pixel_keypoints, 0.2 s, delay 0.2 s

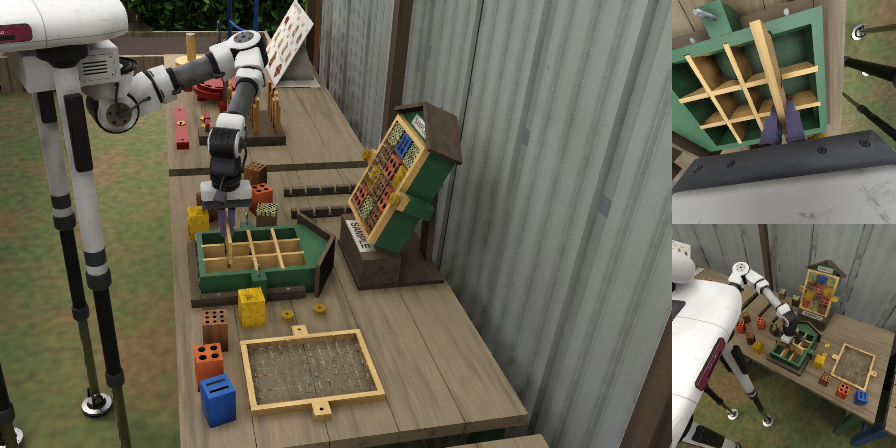R -256 15 1612, -6 86 51, -97 6 -22, 7. Base. Camera 1730, 6 -86 -51

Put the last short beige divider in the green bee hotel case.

R394452504395517505386517505
